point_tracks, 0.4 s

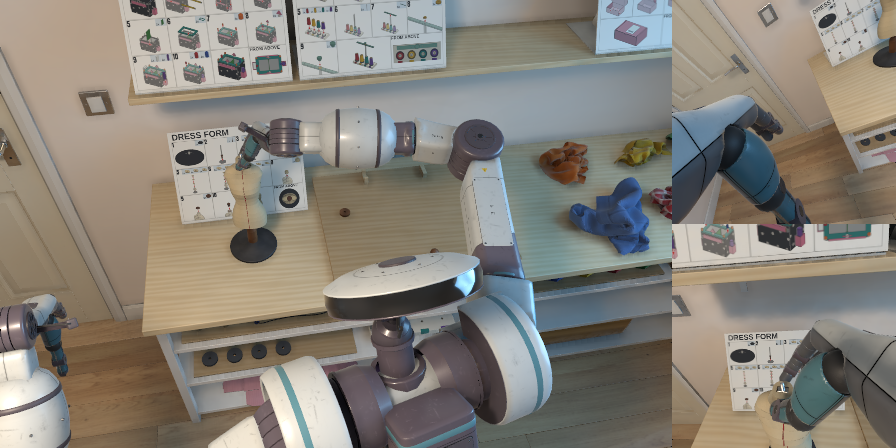R -256 -180 1523, -58 53 62, 6 -73 68, 15, tips 21 32 153, 23 79 155, 9 55 79. L -592 248 1191, -1 68 73, 38 68 -63, 119, tips 22 14 152, 30 -130 154, 6 -130 154. Base. Camera 2150, 1 -68 -73
0: (263.6, 129.6, 1.449)
1: (240.4, 161.5, 1.511)
2: (242.7, 153.2, 1.535)
3: (0.021, 0.032, 0.153)
4: (0.023, 0.079, 0.155)
5: (0.009, 0.055, 0.079)
10: (36.8, 306.9, 1.103)
11: (60.5, 366.3, 1.147)
12: (56.2, 313.7, 1.235)
13: (0.022, 0.014, 0.152)
14: (0.030, -0.130, 0.154)
15: (0.006, -0.130, 0.154)
base: (0.000, 0.000, 0.000)

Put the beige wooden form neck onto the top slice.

0: (278.2, 121.6, 1.425)
1: (253.8, 155.0, 1.485)
2: (256.2, 145.3, 1.513)
3: (0.021, 0.027, 0.153)
4: (0.023, 0.084, 0.155)
5: (0.009, 0.055, 0.081)
10: (36.7, 307.0, 1.103)
11: (60.5, 366.4, 1.147)
12: (56.1, 313.7, 1.235)
